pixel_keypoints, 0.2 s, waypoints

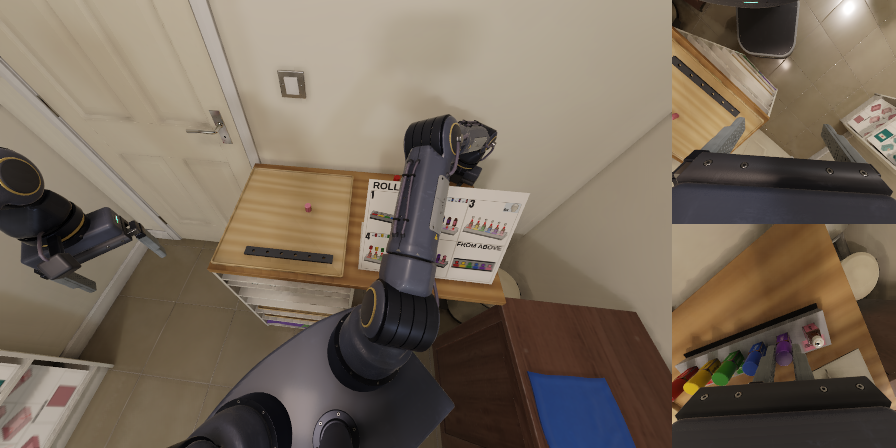R 411 -121 878, 0 57 82, 82 47 -33, 23. L -392 80 450, 0 57 82, -82 47 -33, 110. Base. Head -35 55. Camera 740, 0 -57 -82

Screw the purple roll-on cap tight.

R626411500604444502618454498 L232510500250592501327536500
